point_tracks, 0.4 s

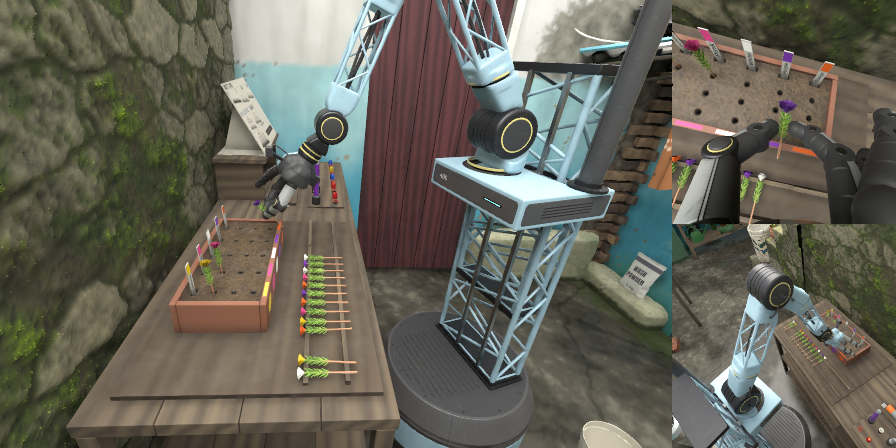R -185 -43 923, -62 74 28, -23 -50 83, 10, tips 0 -19 175, 30 117 163, 0 15 178, -30 116 164. Camera 553, 4 -89 -44
0: (293.1, 173.4, 0.889)
1: (267.9, 210.1, 0.910)
2: (267.3, 204.9, 0.935)
3: (0.000, -0.019, 0.175)
4: (0.030, 0.117, 0.163)
5: (0.000, 0.015, 0.178)
6: (-0.030, 0.116, 0.164)

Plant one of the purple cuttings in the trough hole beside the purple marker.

0: (278.1, 185.5, 0.884)
1: (238.2, 207.9, 0.888)
2: (239.3, 203.3, 0.910)
3: (0.000, -0.017, 0.175)
4: (0.030, 0.116, 0.164)
5: (0.000, 0.013, 0.177)
6: (-0.030, 0.120, 0.161)
